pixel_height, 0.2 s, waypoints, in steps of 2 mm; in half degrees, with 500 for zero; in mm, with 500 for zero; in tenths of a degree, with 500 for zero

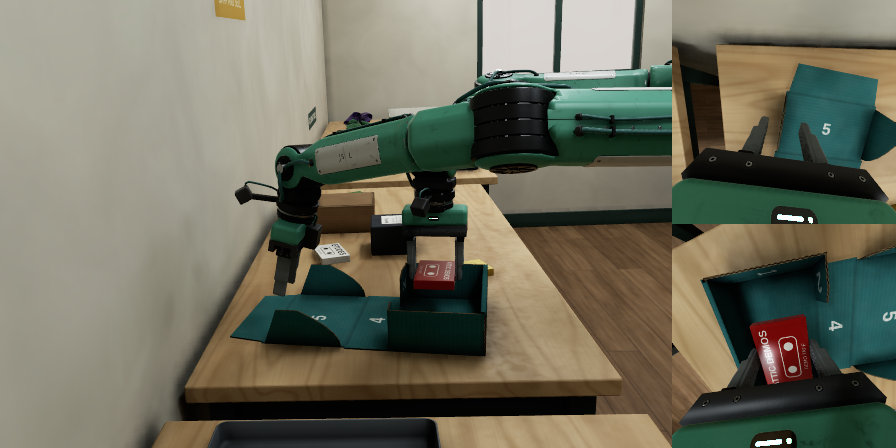R 158 409 1133, 0 100 0, -97 0 22, 70. L -108 394 1080, -22 97 9, 23 -4 97, 45. Base. Camera 1316, -1 26 96, 100 5 0

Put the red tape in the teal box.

R435297428500500500494 L284281461500499500500 B500500500
